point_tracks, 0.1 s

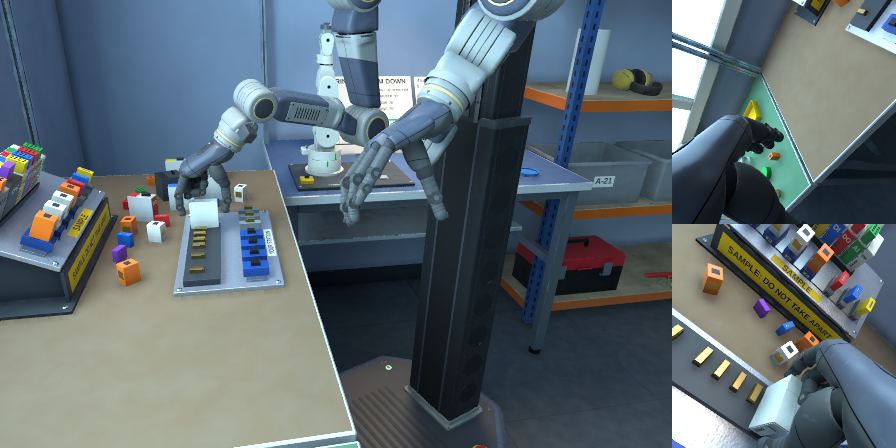R -265 -31 1007, -2 91 40, -96 8 -25, 45, tips 15 5 124, 14 88 125, 6 43 69, -10 41 59, -22 41 54. L 76 -14 634, 4 100 2, 98 -5 17, 96, tips 15 12 123, 21 -106 124, 4 -106 125, -13 -107 122, -28 -104 102. Base. Camera 1244, 3 -91 -40
0: (197.5, 149.0, 0.959)
1: (219.3, 206.2, 1.015)
2: (185.8, 208.7, 0.999)
3: (0.015, 0.005, 0.124)
4: (0.014, 0.088, 0.125)
5: (0.006, 0.043, 0.069)
6: (-0.010, 0.041, 0.059)
7: (-0.022, 0.041, 0.054)
10: (391.1, 116.4, 0.631)
11: (438.8, 210.0, 0.644)
12: (350.0, 214.0, 0.624)
13: (0.015, 0.012, 0.123)
14: (0.021, -0.106, 0.124)
15: (0.004, -0.106, 0.125)
16: (-0.013, -0.107, 0.122)
17: (-0.028, -0.104, 0.102)
base: (0.000, 0.000, 0.000)

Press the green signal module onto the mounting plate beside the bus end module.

0: (196.6, 138.1, 0.952)
1: (218.1, 196.3, 1.008)
2: (185.1, 198.5, 0.992)
3: (0.015, 0.006, 0.124)
4: (0.014, 0.087, 0.125)
5: (0.006, 0.044, 0.073)
6: (-0.010, 0.041, 0.061)
7: (-0.021, 0.039, 0.057)
10: (391.0, 116.6, 0.631)
11: (438.6, 210.3, 0.644)
12: (349.8, 214.2, 0.624)
